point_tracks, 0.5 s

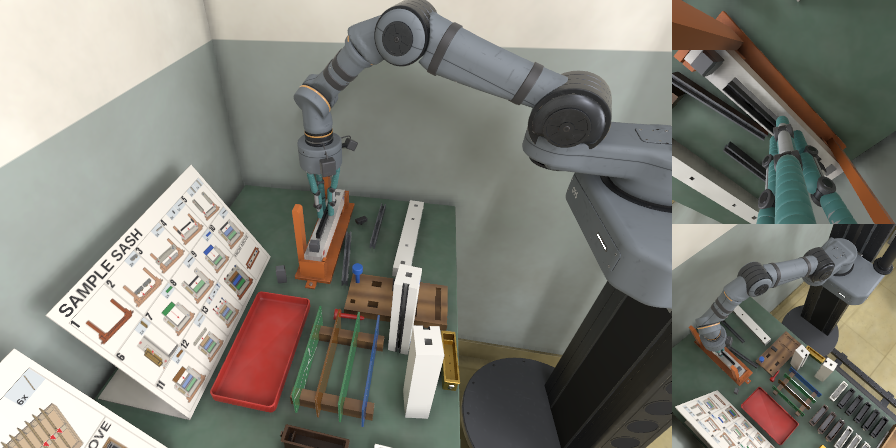R -29 -36 1004, 4 77 64, -98 -11 19, 17. Base. Camera 1468, -3 -77 -64
0: (320.6, 169.0, 0.928)
1: (330.7, 209.8, 1.001)
2: (316.8, 208.4, 1.008)
base: (0.000, 0.000, 0.000)

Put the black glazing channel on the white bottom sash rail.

0: (320.7, 169.2, 0.930)
1: (326.9, 209.9, 1.003)
2: (319.4, 209.1, 1.007)
